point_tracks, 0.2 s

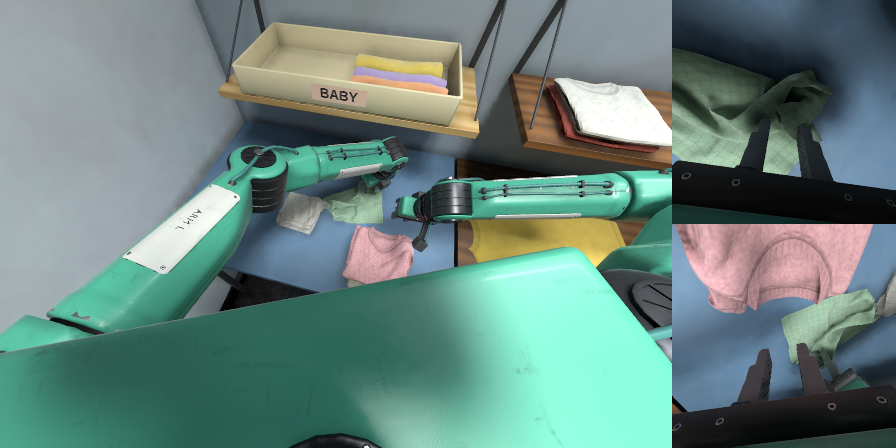R 189 -22 654, -20 11 97, -97 -19 -17, 28. L 124 -130 810, -13 29 95, 87 -43 25, 30. Base. Camera 686, 0 -50 -87
0: (423.6, 208.3, 0.537)
1: (407.2, 217.0, 0.658)
2: (392.2, 213.7, 0.650)
10: (380.1, 170.3, 0.696)
11: (375.1, 184.5, 0.816)
12: (363.7, 189.8, 0.804)
base: (0.000, 0.000, 0.000)

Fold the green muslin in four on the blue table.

0: (423.8, 208.3, 0.537)
1: (407.3, 217.0, 0.658)
2: (392.3, 213.7, 0.650)
10: (379.9, 170.8, 0.699)
11: (375.2, 185.0, 0.819)
12: (363.8, 190.4, 0.807)
